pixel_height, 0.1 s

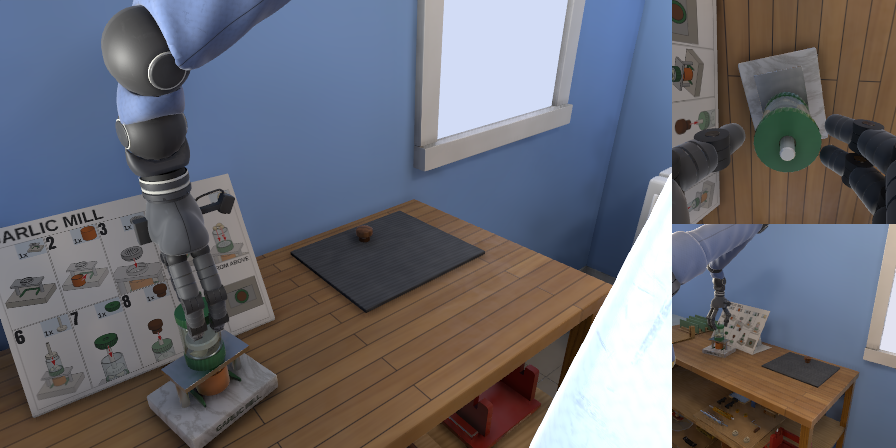R -225 402 551, 0 100 0, 56 0 -83, 69, tips 0 -47 176, 15 46 178, -15 45 178. Base. Camera 583, -2 45 89, 100 5 0

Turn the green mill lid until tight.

R193305182500447500501t500500500i500500500m500501500 B500500500
